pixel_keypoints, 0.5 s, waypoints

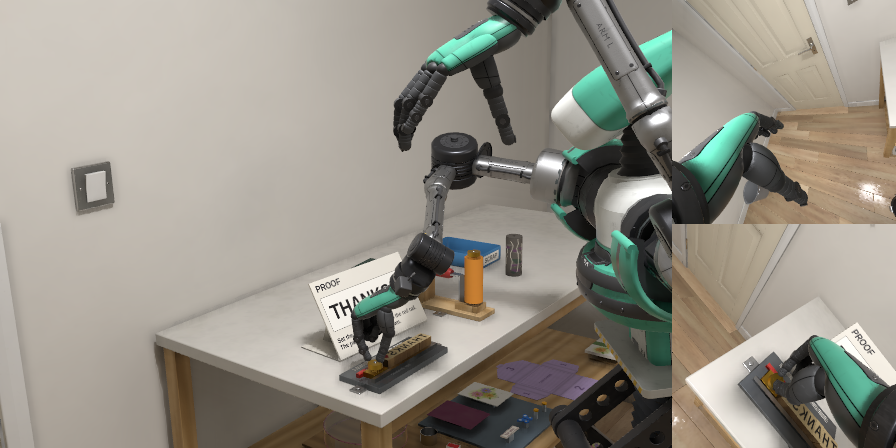R 69 236 1454, 4 96 27, -93 -6 37, 1, tips 15 36 125, 16 59 126, 6 44 74, -10 40 66, -21 39 59. L 138 -100 919, 3 97 25, 100 -2 -4, 96, tips 15 12 123, 21 -106 124, 4 -106 125, -13 -107 122, -28 -104 102. Base. Camera 652, -4 -97 -25

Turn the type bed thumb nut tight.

R535600500541691504532693496t500500500i500500499m500500500r500500500l500500500 L618208500 B500500500
